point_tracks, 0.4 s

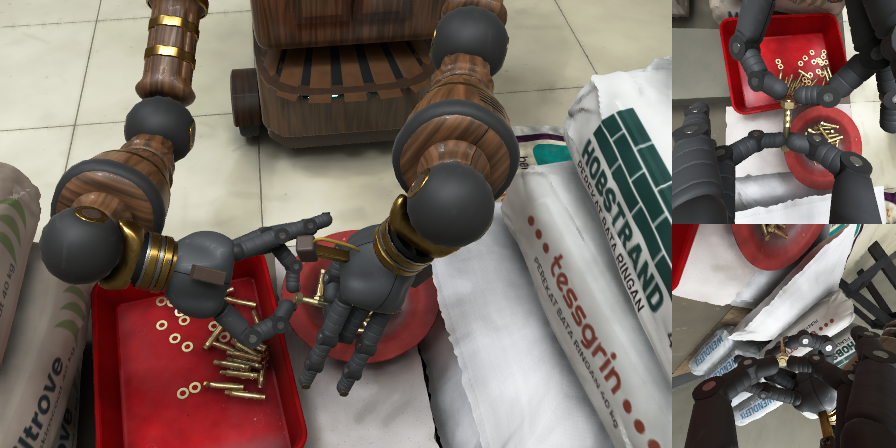R -43 81 745, 88 26 39, 23 -97 12, 7, tips 0 -14 129, 23 80 144, 0 10 130, -23 89 140. L -10 97 762, -48 49 73, 0 -83 56, 0, tips 0 11 128, 23 -88 141, 0 -6 129, -23 -88 141. Camera 992, -1 -64 -77
0: (192.2, 271.0, 0.698)
1: (293.4, 307.7, 0.743)
2: (299.1, 284.0, 0.746)
3: (0.000, -0.014, 0.129)
4: (0.023, 0.080, 0.144)
5: (0.000, 0.010, 0.130)
6: (-0.023, 0.089, 0.140)
10: (381.8, 261.1, 0.675)
11: (326.2, 300.1, 0.768)
12: (326.0, 315.9, 0.757)
13: (0.000, 0.011, 0.128)
14: (0.023, -0.088, 0.141)
15: (0.000, -0.006, 0.129)
16: (-0.023, -0.088, 0.141)

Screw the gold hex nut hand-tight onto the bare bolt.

0: (191.9, 271.0, 0.697)
1: (293.3, 307.0, 0.743)
2: (298.6, 284.4, 0.746)
3: (0.000, -0.015, 0.129)
4: (0.023, 0.080, 0.145)
5: (0.000, 0.010, 0.131)
10: (381.6, 261.0, 0.675)
11: (326.0, 300.0, 0.768)
12: (325.8, 315.8, 0.757)
13: (0.000, 0.000, 0.120)
14: (0.023, -0.087, 0.141)
15: (0.000, 0.012, 0.116)
16: (-0.023, -0.087, 0.141)
